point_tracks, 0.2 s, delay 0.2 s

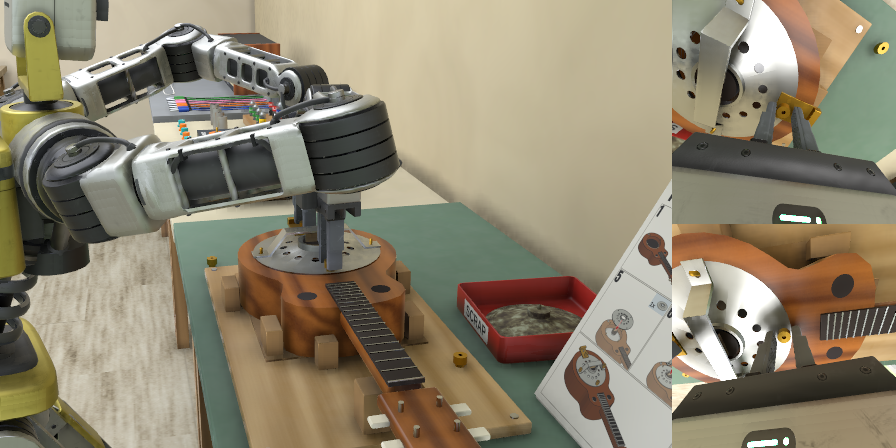R -8 46 1121, 0 95 31, 34 29 -89, 23. L -49 -9 1275, 0 95 31, -44 -28 85, 23. Base. Camera 485, 0 -95 -31
0: (329.3, 172.5, 1.084)
1: (324.4, 251.2, 1.140)
2: (334.7, 261.2, 1.101)
10: (303.3, 143.1, 1.237)
11: (298.7, 213.7, 1.293)
12: (309.7, 221.2, 1.257)
base: (0.000, 0.000, 0.000)

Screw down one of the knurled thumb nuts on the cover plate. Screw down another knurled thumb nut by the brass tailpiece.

0: (329.3, 172.5, 1.084)
1: (327.0, 253.9, 1.130)
2: (331.9, 258.6, 1.112)
10: (303.2, 143.2, 1.237)
11: (301.6, 215.8, 1.283)
12: (306.6, 219.3, 1.266)
